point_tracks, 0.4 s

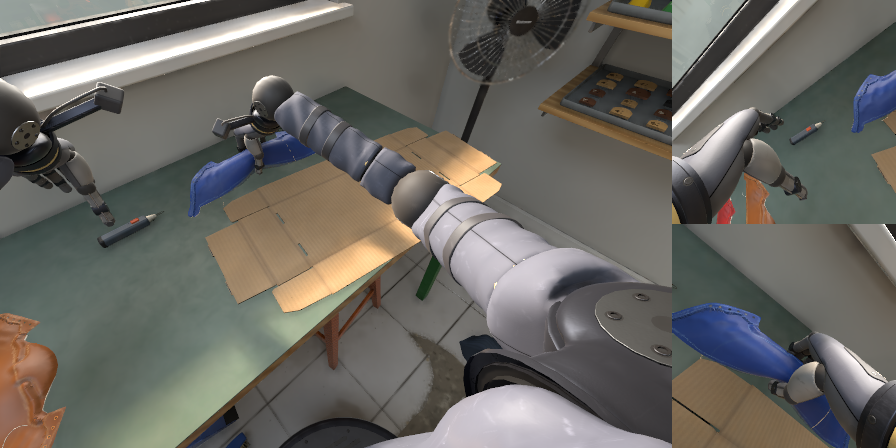R -192 -144 725, 0 65 76, -68 -55 47, 23, tips 20 27 125, 21 65 125, 4 64 126, -13 65 122, -27 68 109. L -384 -41 485, 0 65 76, 68 56 -47, 96, tips 15 12 123, 21 -106 124, 4 -106 125, -13 -107 122, -28 -104 102. Base. Head -27 50. Camera 1295, 0 -65 -76
0: (243.0, 116.6, 0.634)
1: (259.5, 166.9, 0.715)
2: (249.5, 158.7, 0.735)
3: (0.020, 0.027, 0.125)
4: (0.021, 0.065, 0.125)
5: (0.004, 0.064, 0.126)
6: (-0.013, 0.065, 0.122)
7: (-0.027, 0.068, 0.109)
10: (38.0, 131.5, 0.393)
11: (105.9, 217.4, 0.457)
12: (83.3, 179.5, 0.512)
13: (0.015, 0.012, 0.123)
14: (0.021, -0.106, 0.124)
15: (0.004, -0.106, 0.125)
16: (-0.013, -0.107, 0.122)
17: (-0.028, -0.104, 0.102)
base: (0.000, 0.000, 0.000)
head: (-0.473, 0.868)

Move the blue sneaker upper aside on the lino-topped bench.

0: (235.1, 119.7, 0.679)
1: (251.3, 166.5, 0.760)
2: (242.5, 158.8, 0.780)
3: (0.020, 0.028, 0.125)
4: (0.021, 0.064, 0.125)
5: (0.004, 0.064, 0.125)
6: (-0.012, 0.065, 0.122)
7: (-0.027, 0.067, 0.109)
10: (37.9, 131.3, 0.393)
11: (105.9, 217.3, 0.457)
12: (83.3, 179.4, 0.512)
